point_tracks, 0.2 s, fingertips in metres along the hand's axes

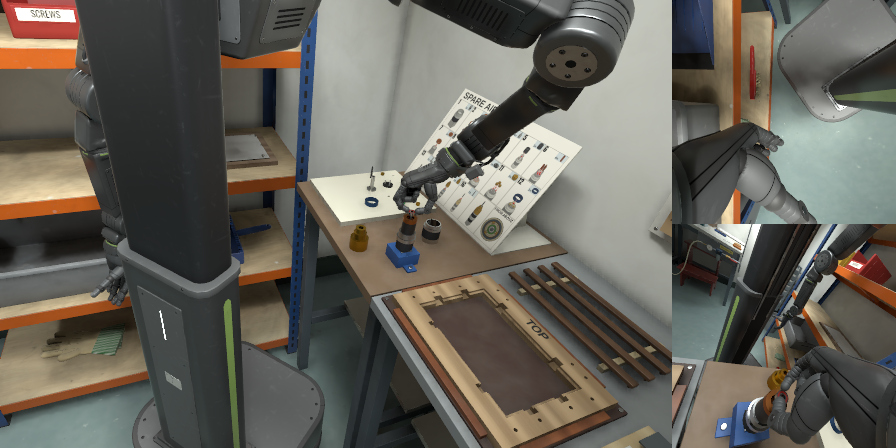R 155 -23 883, -15 89 43, -97 -21 12, 4, tips 15 26 91, 15 49 92, 5 37 56, -8 35 50, -18 34 46. L -547 176 1008, -41 86 -31, -4 -36 -93, 81, tips 13 10 103, 18 -89 104, 3 -90 105, -11 -90 102, -24 -88 86. Base. Camera 1375, 9 -83 -55
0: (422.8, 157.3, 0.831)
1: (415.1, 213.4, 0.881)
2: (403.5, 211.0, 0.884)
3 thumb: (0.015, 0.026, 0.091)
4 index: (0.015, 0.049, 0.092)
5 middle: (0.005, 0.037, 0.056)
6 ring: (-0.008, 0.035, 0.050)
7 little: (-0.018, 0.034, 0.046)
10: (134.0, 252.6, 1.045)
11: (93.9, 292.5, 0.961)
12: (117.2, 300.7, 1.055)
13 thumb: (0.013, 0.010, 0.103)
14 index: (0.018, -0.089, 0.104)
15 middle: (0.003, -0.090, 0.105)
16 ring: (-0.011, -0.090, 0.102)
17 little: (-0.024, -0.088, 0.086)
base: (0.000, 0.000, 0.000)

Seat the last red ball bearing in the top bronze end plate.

0: (422.4, 158.3, 0.833)
1: (413.7, 214.0, 0.883)
2: (404.3, 212.0, 0.886)
3 thumb: (0.015, 0.029, 0.089)
4 index: (0.016, 0.045, 0.090)
7 little: (-0.018, 0.034, 0.045)
10: (134.0, 252.6, 1.045)
11: (93.9, 292.5, 0.961)
12: (117.1, 300.8, 1.055)
